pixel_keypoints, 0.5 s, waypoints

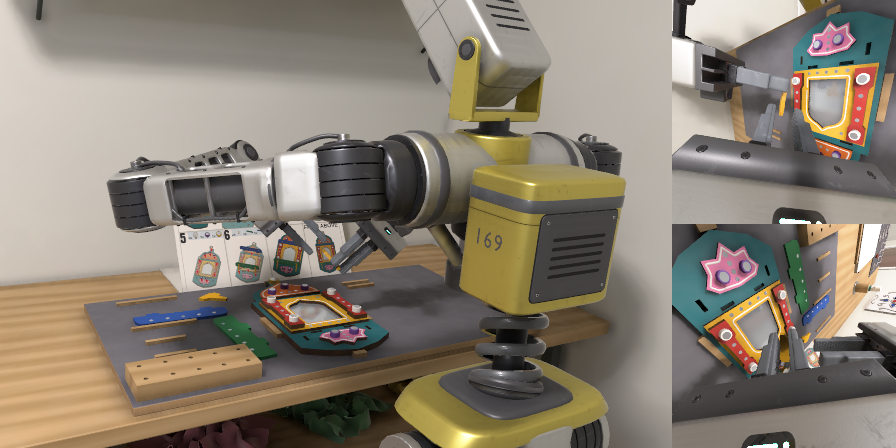R 9 75 1206, -74 67 4, -60 -63 -49, 13. L -42 35 1213, 64 71 30, -75 66 4, 24. Base. Camera 509, 7 -97 -25

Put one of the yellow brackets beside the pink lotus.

R551494500507562497501553503 L449481508483558509500535509 B500500500
